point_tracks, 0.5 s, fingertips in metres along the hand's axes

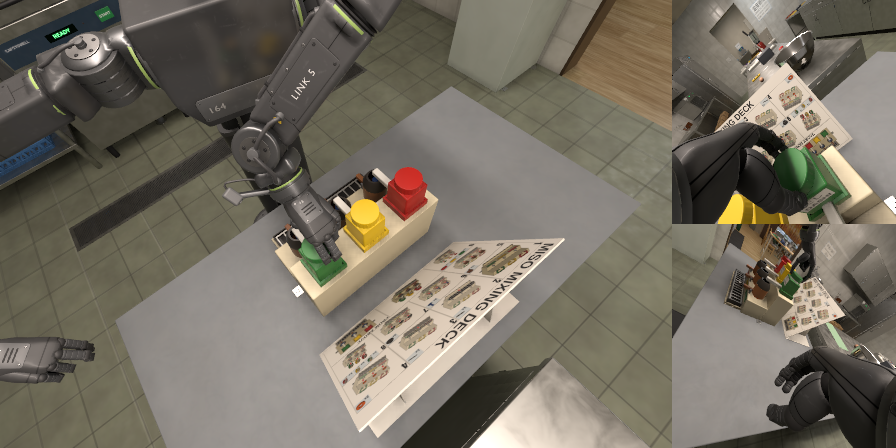R -452 228 555, 10 47 88, 99 -10 -7, 22, tips 13 22 104, 20 57 105, 6 56 105, -9 34 55, -18 33 50. L -32 38 559, 10 47 88, -65 -63 41, 48, tips 13 -9 105, 20 -70 105, 5 -69 105, -8 -34 55, -18 -33 49. Base. Camera 750, -10 -47 -88
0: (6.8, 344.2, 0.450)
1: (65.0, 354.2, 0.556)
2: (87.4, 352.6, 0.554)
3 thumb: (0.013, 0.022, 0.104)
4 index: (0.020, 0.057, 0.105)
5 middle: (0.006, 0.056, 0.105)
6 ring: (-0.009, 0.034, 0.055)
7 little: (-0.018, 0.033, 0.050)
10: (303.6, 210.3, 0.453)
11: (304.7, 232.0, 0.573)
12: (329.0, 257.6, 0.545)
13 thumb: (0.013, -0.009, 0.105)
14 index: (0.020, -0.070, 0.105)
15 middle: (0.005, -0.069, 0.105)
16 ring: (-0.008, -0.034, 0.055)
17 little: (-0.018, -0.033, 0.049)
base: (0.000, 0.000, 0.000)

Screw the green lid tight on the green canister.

0: (7.2, 344.5, 0.450)
1: (65.2, 354.5, 0.556)
2: (87.7, 352.8, 0.554)
7 little: (-0.018, 0.033, 0.049)
10: (304.5, 209.9, 0.455)
11: (323.4, 232.3, 0.570)
12: (310.3, 256.7, 0.551)
13 thumb: (0.014, -0.034, 0.100)
14 index: (0.019, -0.055, 0.103)
15 middle: (0.005, -0.056, 0.102)
16 ring: (-0.008, -0.034, 0.050)
17 little: (-0.017, -0.033, 0.046)
